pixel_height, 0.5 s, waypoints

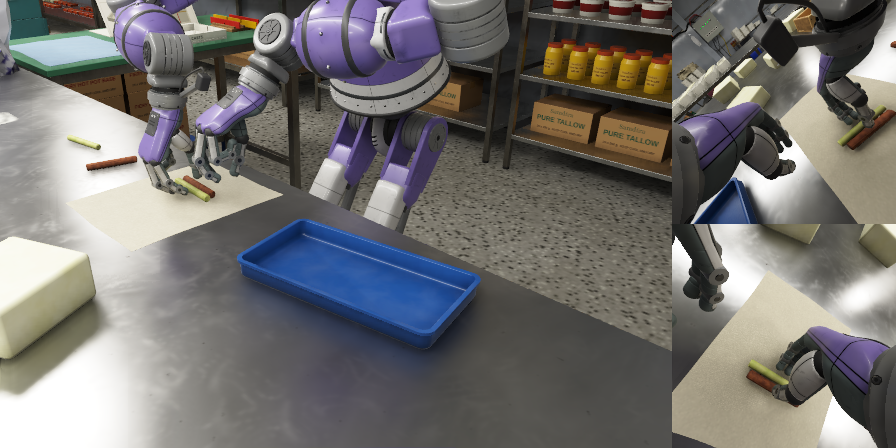R -267 438 1025, 36 88 31, -66 47 -58, 23, tips 15 28 124, 24 66 126, 6 66 126, -10 40 66. L -180 377 922, -1 100 0, 85 1 52, 18, tips 15 -30 124, 24 -63 126, 6 -63 125, -10 -40 66. Base. Camera 466, 0 46 89, 100 0 0

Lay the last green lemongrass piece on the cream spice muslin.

R162146074493495507510t500495500i500505500m500505500r500500500 L223169089500500500499t500500500i500500500m500500500r500499500
